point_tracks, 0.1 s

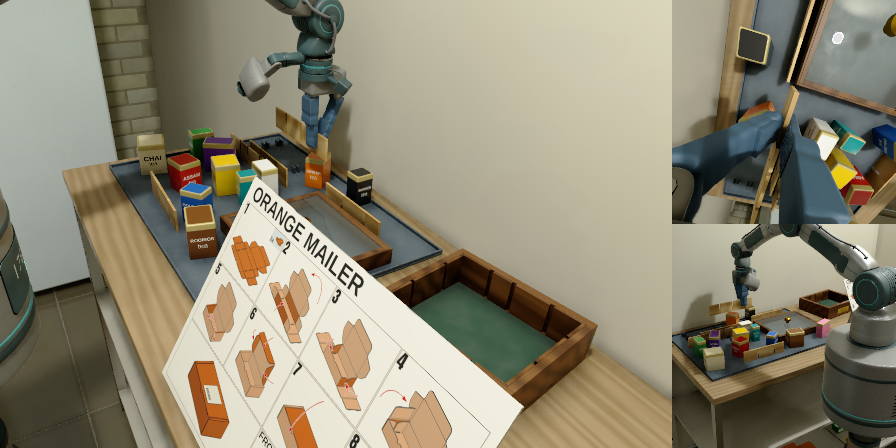R -46 -175 1133, -5 86 51, -84 24 -49, 4. Base. Camera 565, 4 -86 -51
0: (314.8, 82.6, 1.072)
1: (318.0, 138.4, 1.139)
2: (308.3, 140.3, 1.127)
base: (0.000, 0.000, 0.000)

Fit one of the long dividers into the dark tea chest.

0: (327.2, 91.9, 1.029)
1: (329.0, 149.7, 1.094)
2: (320.6, 151.4, 1.084)
